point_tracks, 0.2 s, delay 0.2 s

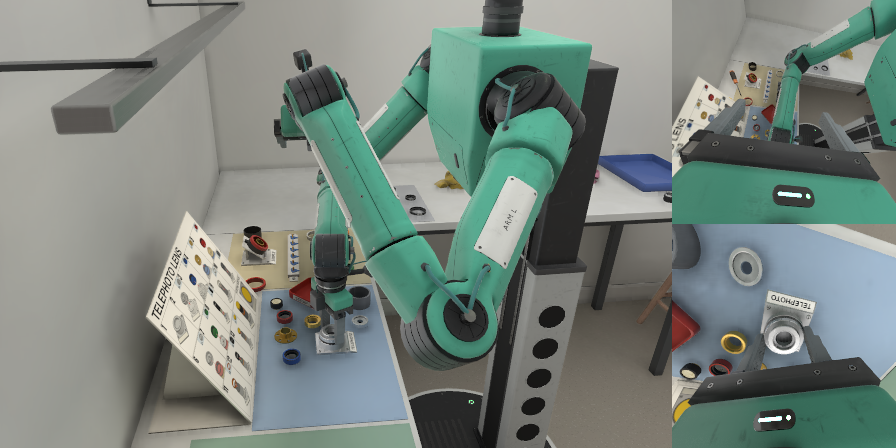R -9 242 1175, 1 90 44, 48 38 -79, 56. L -36 -155 952, -3 14 99, 100 -5 3, 110. Base. Camera 776, -1 -90 -44
0: (330.2, 285.0, 1.122)
1: (323.5, 320.7, 1.205)
2: (339.4, 338.8, 1.145)
10: (314.3, 116.0, 0.833)
11: (350.5, 137.4, 0.954)
12: (279.9, 140.2, 0.950)
base: (0.000, 0.000, 0.000)

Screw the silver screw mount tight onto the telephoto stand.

0: (330.1, 285.7, 1.123)
1: (325.3, 322.4, 1.203)
2: (337.3, 338.4, 1.150)
10: (314.3, 115.9, 0.833)
11: (350.5, 137.4, 0.954)
12: (279.9, 140.2, 0.950)
